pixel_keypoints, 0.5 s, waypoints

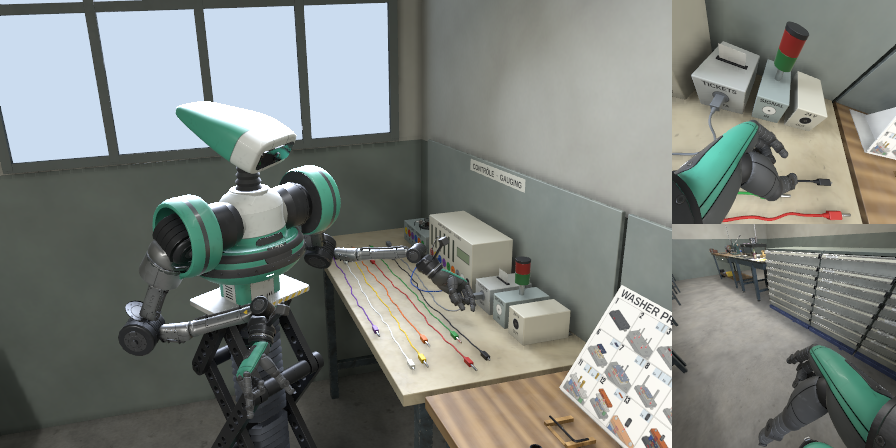R -150 403 1276, 47 87 -16, -70 25 -67, 72, tips 15 -12 123, 15 106 124, 6 43 74, -10 40 66, -22 39 60. L 391 247 1675, 23 78 -59, -84 -15 -52, 14, tips 15 -26 125, 15 -67 126, 6 -44 75, -10 -40 66, -21 -39 60. Base. Camera 850, -5 -95 -30

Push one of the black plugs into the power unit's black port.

R410691500448750498419776502t500500500i500500500m500500500r500500500l500500500 L630590439632652460645649453t500500500i500499500m500500500r500500499l500500500 B500500500
